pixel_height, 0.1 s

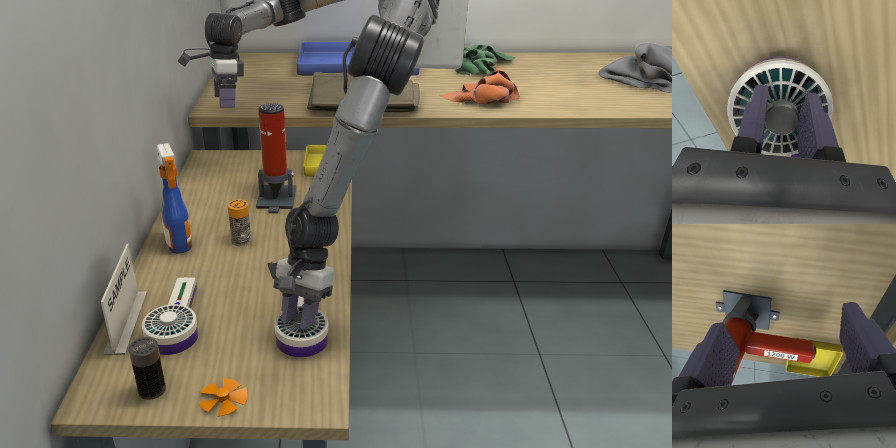R -294 587 1623, -7 99 -10, -28 8 96, 94. L -75 767 948, -16 94 -29, -88 0 47, 29. Base. Camera 830, 0 51 86, 100 1 0

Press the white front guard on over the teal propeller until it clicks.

R224097242 L297318060500500500471 B500500500
